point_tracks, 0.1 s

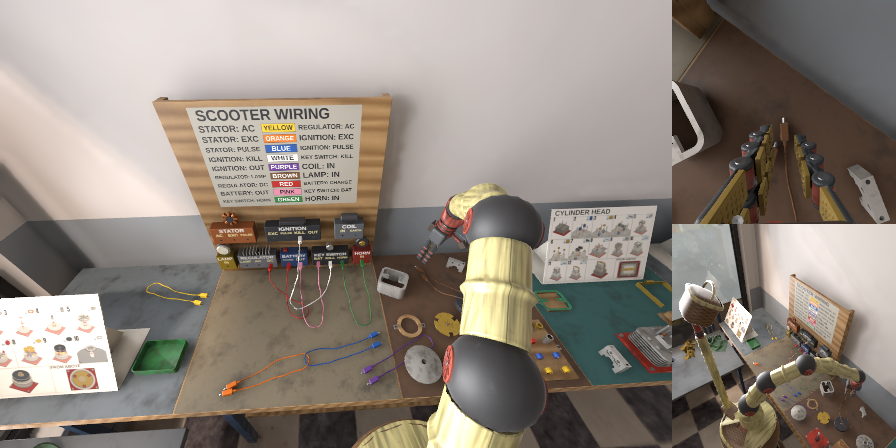R 357 125 1034, -14 65 75, 75 -43 51, 23. Base. Camera 864, 0 -76 -65
0: (438.0, 236.0, 0.944)
1: (421.8, 257.2, 1.023)
2: (428.0, 251.8, 1.045)
base: (0.000, 0.000, 0.000)

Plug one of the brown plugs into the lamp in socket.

0: (432.5, 241.3, 0.975)
1: (417.1, 261.5, 1.054)
2: (423.2, 256.2, 1.076)
